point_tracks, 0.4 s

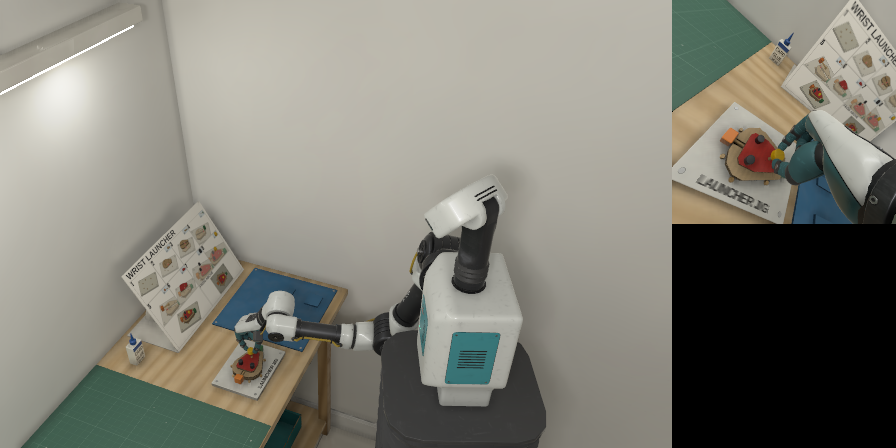R -256 367 1834, 0 80 60, -93 -22 30, 7, tips 15 30 124, 16 59 125, 7 45 63, -10 43 56, -22 42 51. Base. Camera 1450, 1 -80 -59
0: (245.4, 318.3, 1.762)
1: (252.8, 348.3, 1.830)
2: (244.7, 345.7, 1.838)
3: (0.015, 0.030, 0.124)
4: (0.016, 0.059, 0.125)
5: (0.007, 0.045, 0.063)
6: (-0.010, 0.043, 0.056)
7: (-0.022, 0.042, 0.051)
base: (0.000, 0.000, 0.000)

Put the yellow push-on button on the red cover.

0: (245.7, 319.7, 1.766)
1: (251.8, 349.3, 1.835)
2: (245.9, 347.3, 1.841)
3: (0.016, 0.040, 0.121)
4: (0.017, 0.048, 0.122)
6: (-0.010, 0.043, 0.055)
